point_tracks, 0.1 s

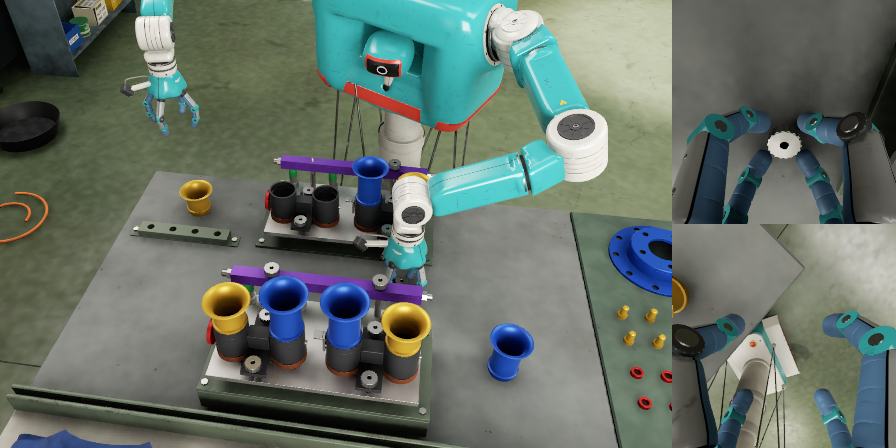R -378 -243 1374, -1 73 68, 21 -67 71, 80, tips 0 -47 123, 47 0 123, 0 47 123, -47 0 123. L 133 114 1185, 0 72 69, -70 -50 51, 34, tips 0 23 123, 23 0 123, 0 -24 123, -23 0 123. Base. Camera 916, 0 -72 -69
0: (163.0, 72.6, 1.292)
1: (163.9, 131.0, 1.338)
2: (181.5, 107.7, 1.410)
3: (0.000, -0.047, 0.123)
4: (0.047, 0.000, 0.123)
5: (0.000, 0.047, 0.123)
6: (-0.047, 0.000, 0.123)
10: (406.1, 237.9, 1.102)
11: (390.9, 272.6, 1.199)
12: (411.0, 287.2, 1.172)
13: (0.000, 0.023, 0.123)
14: (0.023, 0.000, 0.123)
15: (0.000, -0.024, 0.123)
16: (-0.023, 0.000, 0.123)
base: (0.000, 0.000, 0.000)

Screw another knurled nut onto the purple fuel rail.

0: (163.0, 72.6, 1.292)
1: (163.9, 131.1, 1.338)
2: (181.5, 107.7, 1.410)
5: (0.000, 0.048, 0.123)
6: (-0.048, 0.000, 0.123)
10: (406.1, 237.8, 1.102)
11: (392.0, 273.3, 1.198)
12: (409.8, 286.2, 1.173)
13: (0.000, 0.018, 0.123)
14: (0.018, 0.000, 0.123)
15: (0.000, -0.020, 0.123)
16: (-0.018, 0.000, 0.123)
